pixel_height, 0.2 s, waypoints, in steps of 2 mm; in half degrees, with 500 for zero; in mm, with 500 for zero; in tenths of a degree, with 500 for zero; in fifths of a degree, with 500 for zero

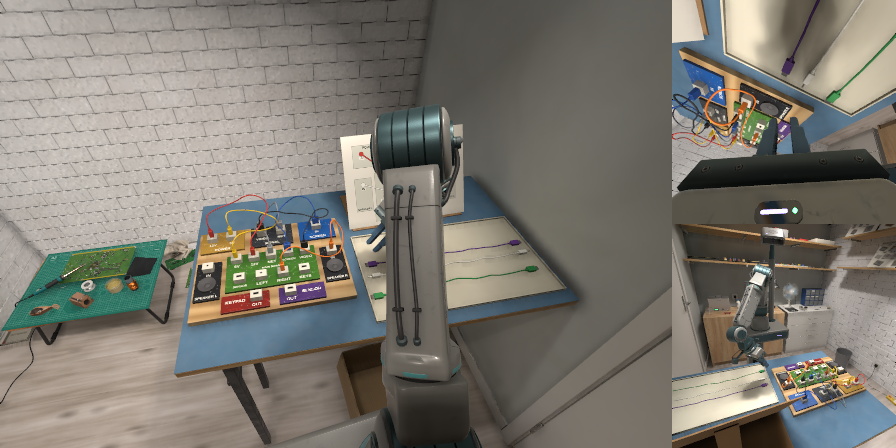R 103 624 594, -54 84 -10, 58 28 -77, 17. Base. Head -16 43. Camera 1550, 0 68 73, 100 0 0

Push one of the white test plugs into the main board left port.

R378247458487511508500 B500500500
